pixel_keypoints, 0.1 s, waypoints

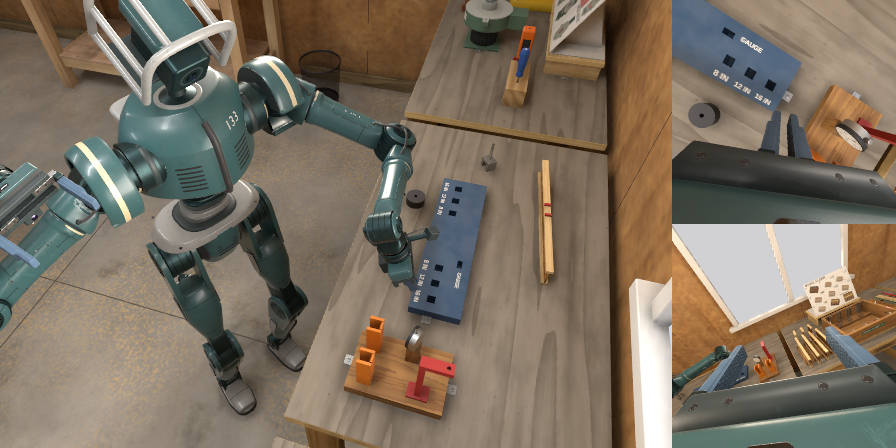R -417 9 778, 85 48 -21, -52 72 -46, 110. L 177 135 1177, 39 62 68, -2 75 -66, 11. Base. Camera 1128, -4 -66 -75

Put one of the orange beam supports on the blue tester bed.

R170453500 L545555476563621464564585485 B500500500
